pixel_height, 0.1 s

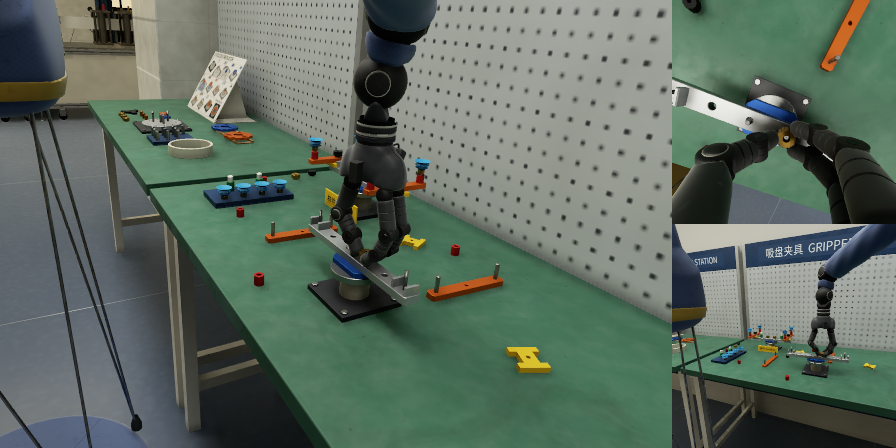R 70 341 733, 1 100 0, 76 -1 -66, 11, tips 0 -17 176, 15 17 177, -15 15 177. Base. Camera 446, 2 38 92, 100 -6 0

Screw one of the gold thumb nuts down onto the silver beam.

R365247107500542500490t500542474i500467483m500470484 B500500500
